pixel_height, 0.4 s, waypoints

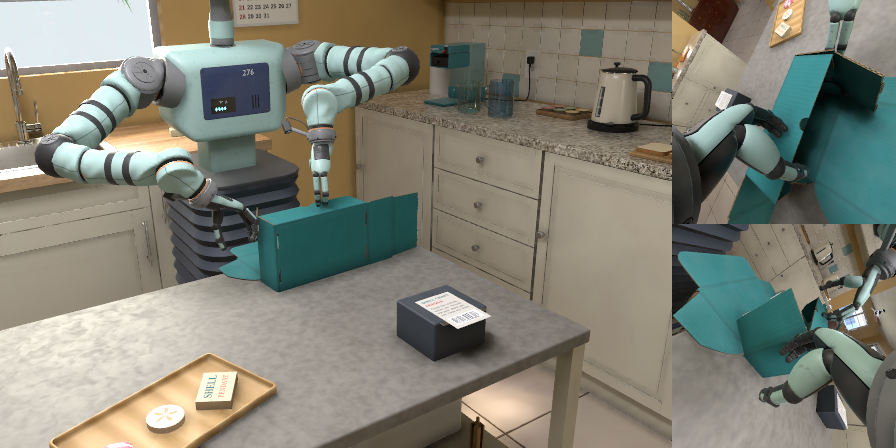R -223 490 1253, 18 97 -15, 82 -6 58, 53, tips 13 7 105, 18 73 105, 3 71 106. L -51 430 1379, -4 97 24, -12 -25 96, 54, tips 12 -6 105, 18 -73 105, 3 -73 105. Base. Camera 605, -1 34 94, 100 3 0

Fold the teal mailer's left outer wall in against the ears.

R238239116497500499501t500500500i499499500m500503499 L320196167502499500506t500499500i498495500m501493502 B500500500
